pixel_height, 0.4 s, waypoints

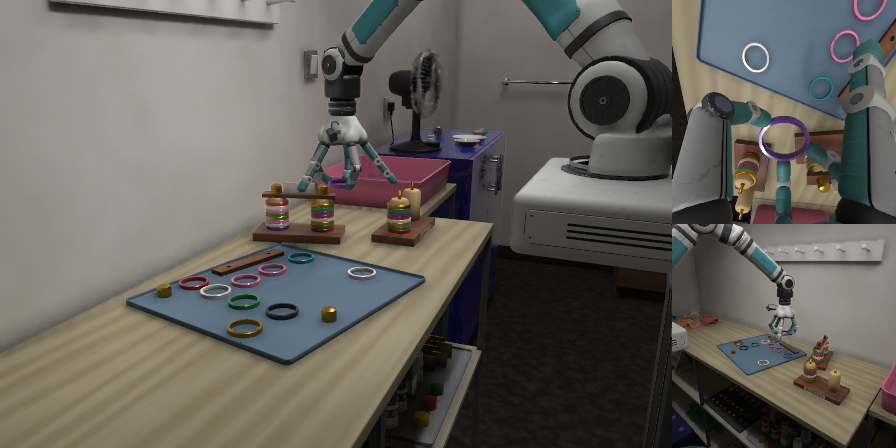R 14 265 1287, 0 100 -1, -39 1 92, 54, tips 0 -36 137, 105 -35 136, 20 28 135, -20 27 135, -105 -35 136. Base. Camera 443, 0 27 96, 100 0 0

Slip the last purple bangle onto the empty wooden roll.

R371172183500502500485t500503499i500500500m499497499r501499499l500500500 B500500500
